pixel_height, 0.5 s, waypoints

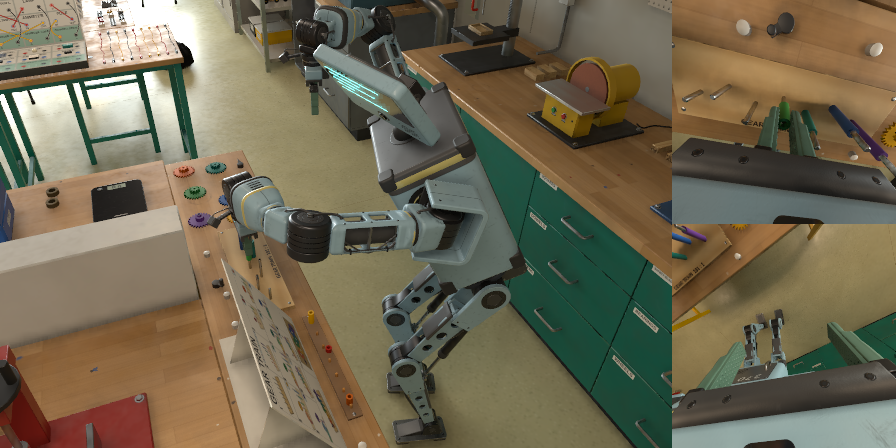R -72 769 1581, 0 100 0, -5 0 100, 110. L -259 1043 1226, 0 100 0, -36 0 93, 15. Base. Camera 1131, -1 62 79, 100 1 0

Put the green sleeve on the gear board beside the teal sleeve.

R314101362 L248257053500500500515 B500500500
